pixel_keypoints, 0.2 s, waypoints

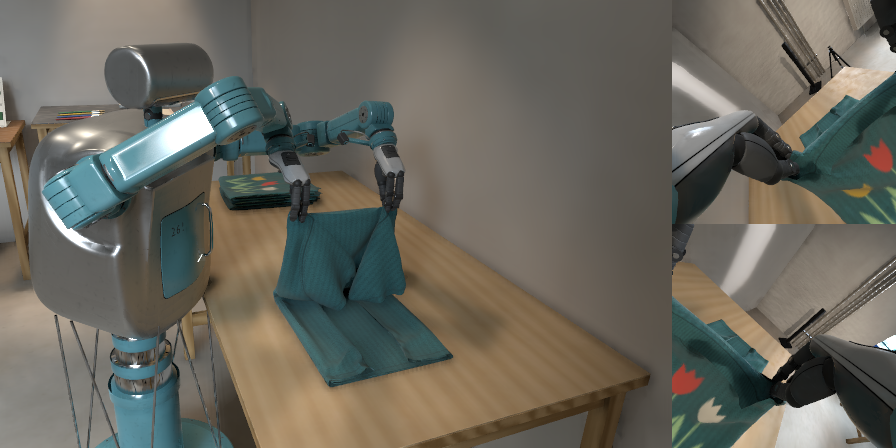R -81 -18 1161, 1 96 27, 38 25 -89, 0, tips 17 39 124, 21 53 126, 2 47 123. L 121 -43 1242, 1 96 28, -38 -25 89, 0, tips 17 -36 125, 21 -51 126, 7 -50 124. Base. Camera 649, 3 -93 -36

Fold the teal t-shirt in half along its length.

R457401510457481510460484510t504537480i498475486m502493496 L549391510546466510550469510t503461480i497526486m498509494 B508491500
